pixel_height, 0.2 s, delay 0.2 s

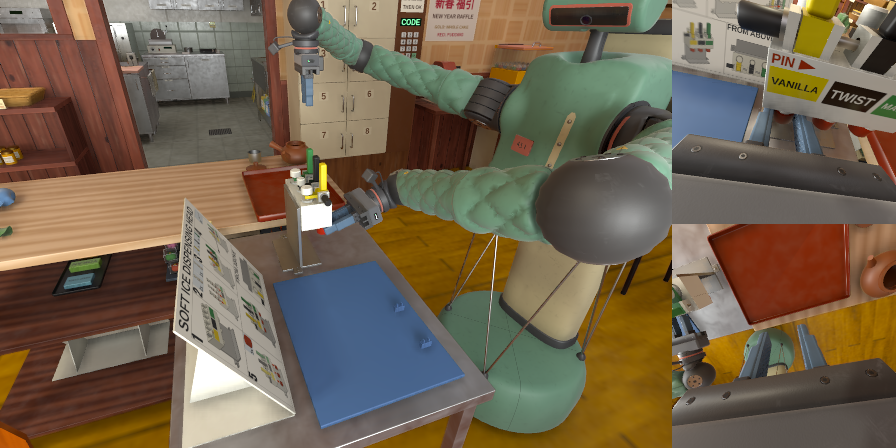R -79 196 1037, 0 100 0, -28 0 96, 36. L -18 420 717, -89 35 -31, -33 0 94, 26. Base. Camera 519, 1 50 87, 100 -1 0

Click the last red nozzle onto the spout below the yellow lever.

R307099323500500500500 L326225098500500500515 B500500500
